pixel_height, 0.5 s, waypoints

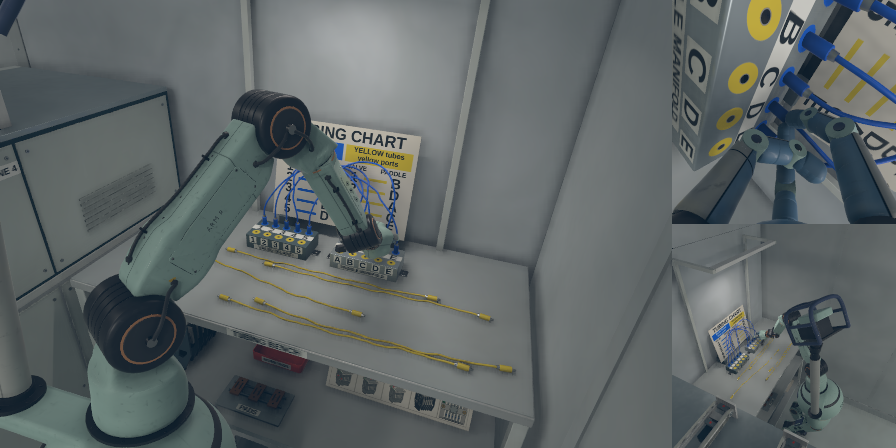R 155 639 1028, 32 57 76, 24 -82 51, 15, tips 0 28 100, 8 6 145, -7 6 145. Base. Camera 712, 2 49 87, 100 -4 0

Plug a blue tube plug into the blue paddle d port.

R382241078499500500504t500501501i481497489m519496488 B500500500
